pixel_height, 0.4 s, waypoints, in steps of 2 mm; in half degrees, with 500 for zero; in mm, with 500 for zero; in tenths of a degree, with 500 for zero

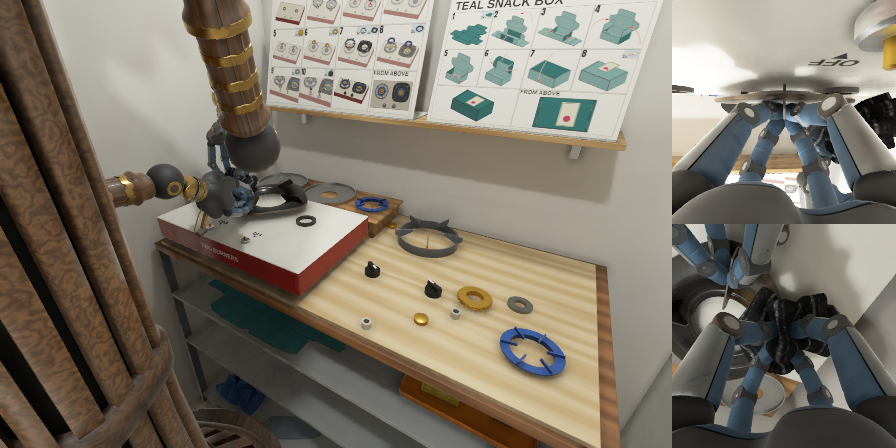R -334 369 1028, -4 100 -7, -62 3 78, 19, tips 0 -21 176, 20 -1 176, -3 17 176, -21 -3 176. L -276 418 939, 42 52 74, -79 61 3, 1, tips 0 12 174, 9 -1 179, -1 -9 178, -9 2 179. Base. Camera 1362, -1 47 88, 100 1 0

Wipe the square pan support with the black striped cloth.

R230185485495480502485t500532476i455501461m502456460r546503461 L245202470499500501499t500473478i449500448m501549449r551499448 B500500500
